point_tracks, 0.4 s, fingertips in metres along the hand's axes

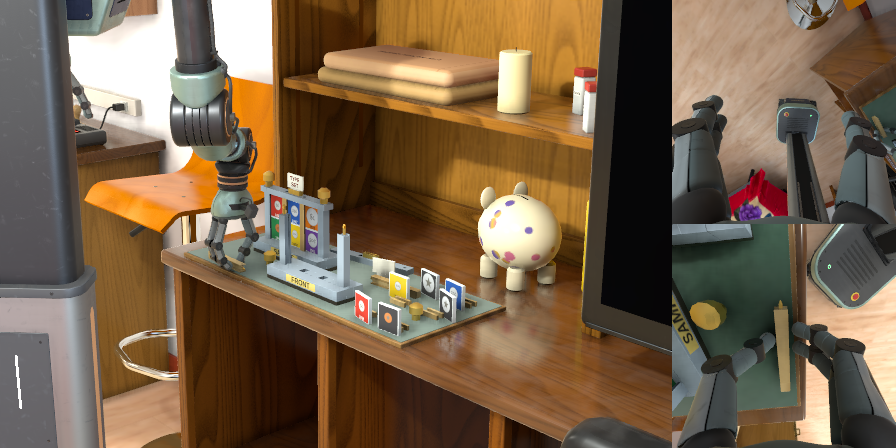R -207 71 2228, -2 96 27, -78 15 -61, 18, tips 0 -19 145, 12 17 147, -12 17 147. L -602 -240 2369, 0 96 29, 100 2 -6, 126, tips 0 75 145, 12 -74 147, -12 -74 147. Base. Camera 741, 0 -96 -29
0: (231.7, 200.3, 2.196)
1: (239.6, 256.6, 2.240)
2: (223.7, 259.9, 2.217)
3 thumb: (0.000, -0.019, 0.145)
4 index: (0.012, 0.017, 0.147)
5 middle: (-0.012, 0.017, 0.147)
10: (48.1, 53.9, 2.335)
11: (86.1, 110.7, 2.365)
12: (18.7, 109.9, 2.374)
13 thumb: (0.000, 0.075, 0.145)
14 index: (0.012, -0.074, 0.147)
15 middle: (-0.012, -0.074, 0.147)
base: (0.000, 0.000, 0.000)

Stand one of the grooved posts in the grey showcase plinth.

0: (231.8, 200.7, 2.198)
1: (236.0, 257.8, 2.237)
2: (227.7, 259.5, 2.225)
3 thumb: (0.000, -0.013, 0.145)
4 index: (0.012, 0.009, 0.147)
5 middle: (-0.012, 0.009, 0.147)
10: (48.5, 54.1, 2.336)
11: (86.4, 110.8, 2.366)
12: (19.1, 110.1, 2.375)
